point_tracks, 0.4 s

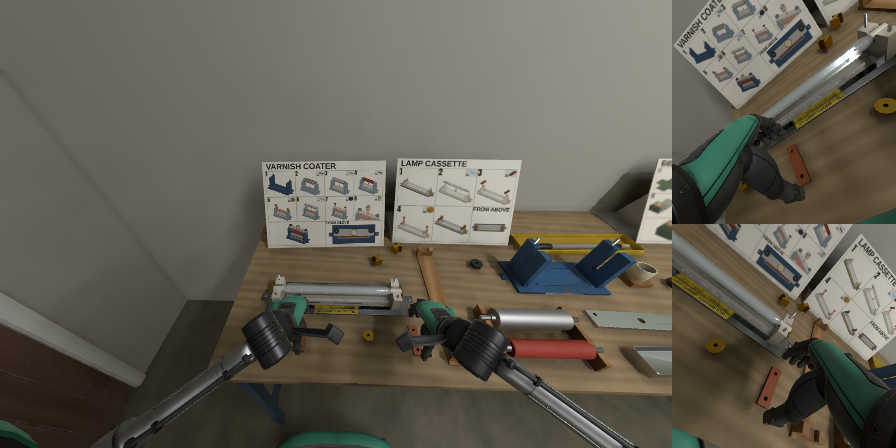R 199 262 538, 0 75 66, 2 -66 75, 83, tips 15 -2 124, 22 96 125, 4 95 125, -13 97 122, -28 97 106. L -86 253 545, 1 76 65, -1 65 -76, 83, tips 15 2 124, 21 -96 125, 4 -96 125, -13 -96 121, -28 -95 107. Base. Camera 600, 0 -76 -65
0: (432.5, 306.7, 0.459)
1: (424.0, 355.7, 0.499)
2: (412.8, 311.5, 0.577)
3: (0.015, -0.002, 0.124)
4: (0.022, 0.096, 0.125)
5: (0.004, 0.095, 0.125)
6: (-0.013, 0.097, 0.122)
7: (-0.028, 0.097, 0.106)
10: (293.2, 300.7, 0.467)
11: (296.6, 350.0, 0.506)
12: (302.3, 307.3, 0.584)
13: (0.015, 0.002, 0.124)
14: (0.021, -0.096, 0.125)
15: (0.004, -0.096, 0.125)
16: (-0.013, -0.096, 0.121)
17: (-0.028, -0.095, 0.107)
base: (0.000, 0.000, 0.000)

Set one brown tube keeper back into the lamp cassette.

0: (430.9, 309.1, 0.467)
1: (422.6, 357.0, 0.508)
2: (411.8, 313.3, 0.585)
4: (0.021, 0.096, 0.125)
7: (-0.027, 0.097, 0.106)
10: (294.2, 303.6, 0.474)
11: (297.3, 351.9, 0.513)
12: (302.4, 309.5, 0.591)
14: (0.021, -0.095, 0.125)
15: (0.004, -0.095, 0.125)
17: (-0.028, -0.097, 0.107)
